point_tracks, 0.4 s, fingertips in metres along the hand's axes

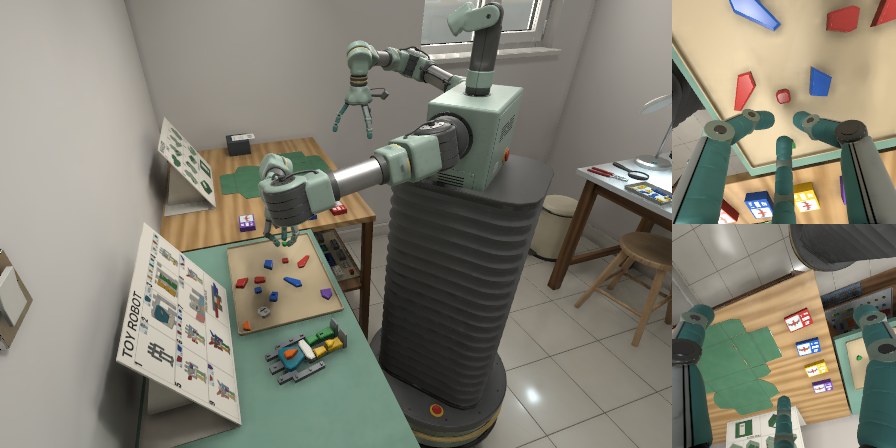R 79 -342 1358, 2 85 53, -55 45 -70, 142, tips 0 -82 147, 71 41 147, -71 41 147. L -162 50 1173, 1 85 53, -86 28 -43, 23, tips 0 19 147, 17 -10 147, -17 -10 147. Base. Camera 748, -1 -84 -54
0: (357.5, 92.8, 1.293)
1: (368.1, 121.3, 1.414)
2: (344.9, 133.8, 1.301)
3 thumb: (0.000, -0.082, 0.147)
4 index: (0.071, 0.041, 0.147)
5 middle: (-0.071, 0.041, 0.147)
10: (278.9, 205.5, 1.109)
11: (276.0, 241.4, 1.164)
12: (288.8, 237.2, 1.183)
13 thumb: (0.000, 0.019, 0.147)
14 index: (0.017, -0.010, 0.147)
15 middle: (-0.017, -0.010, 0.147)
base: (0.000, 0.000, 0.000)

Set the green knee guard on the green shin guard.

0: (357.5, 92.7, 1.294)
1: (368.1, 121.2, 1.415)
2: (344.9, 133.8, 1.301)
10: (279.4, 201.6, 1.193)
11: (276.7, 235.2, 1.248)
12: (288.6, 231.5, 1.266)
14 index: (0.018, -0.010, 0.147)
15 middle: (-0.017, -0.009, 0.147)
